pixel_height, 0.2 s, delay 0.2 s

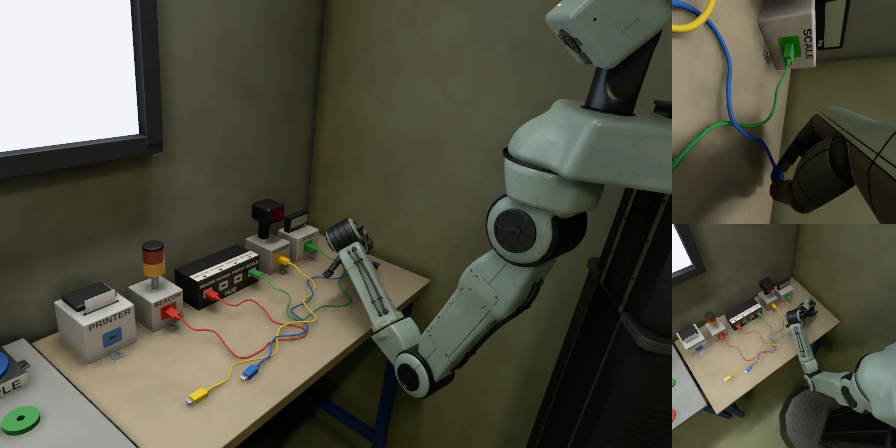R 160 624 1189, 67 67 32, -38 -7 92, 4, tips 18 40 149, 21 73 150, 8 53 77, -13 50 68. Base. Camera 666, 4 40 92, 99 -10 0

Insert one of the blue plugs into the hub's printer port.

R357262052500469500496t501511497i501490498m500501499r499501499 B500500500
